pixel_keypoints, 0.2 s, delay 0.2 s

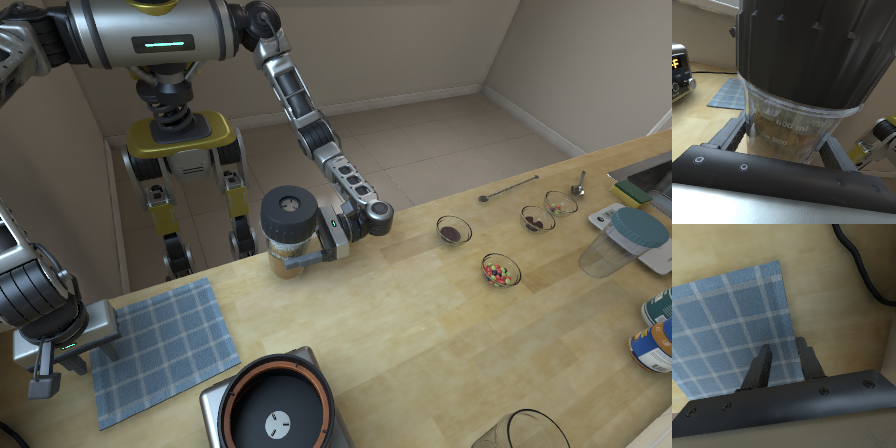R -389 221 554, -12 67 73, -85 31 -42, 36. L -104 43 691, -94 27 -21, -34 -72 60, 86. Camera 633, 12 -67 -74

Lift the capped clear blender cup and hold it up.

R229653507282690505243714505 L503505500442504496454557504
